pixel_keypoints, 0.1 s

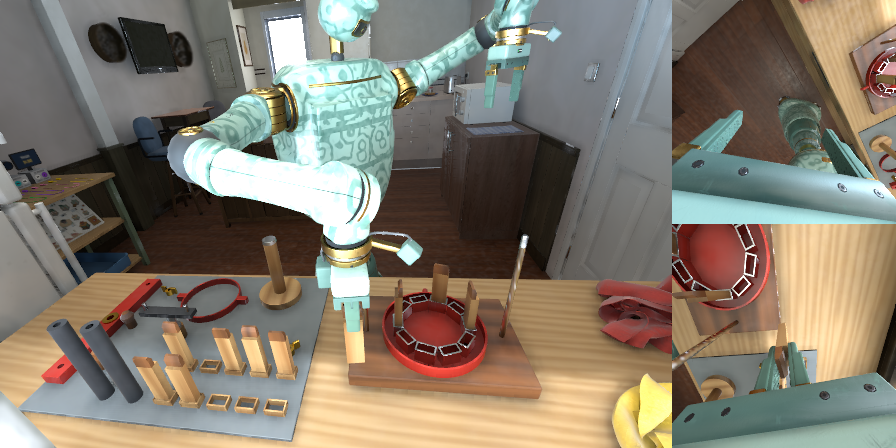R 26 149 472, 8 88 47, 1 47 -88, 13. L 425 -319 767, 9 88 47, -80 34 -49, 110. Base. Camera 543, -9 -88 -47

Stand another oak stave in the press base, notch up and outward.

R557523505554613493557626518 L672233500650319500677308500 B500500500
